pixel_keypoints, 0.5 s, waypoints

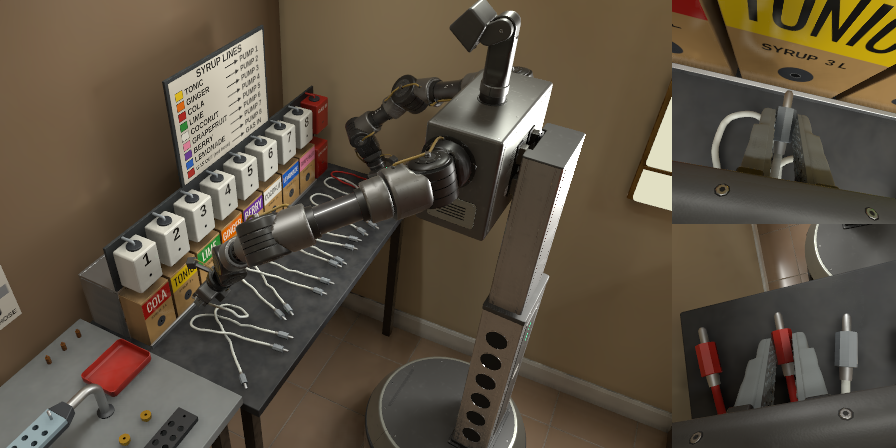R 209 -106 2196, 48 82 32, -47 55 -69, 16. L -378 210 1712, -51 48 71, 46 -55 70, 17. Camera 1295, 1 -78 -62

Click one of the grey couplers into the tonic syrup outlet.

R541413500558453497556457503 L378581505364604501360610508
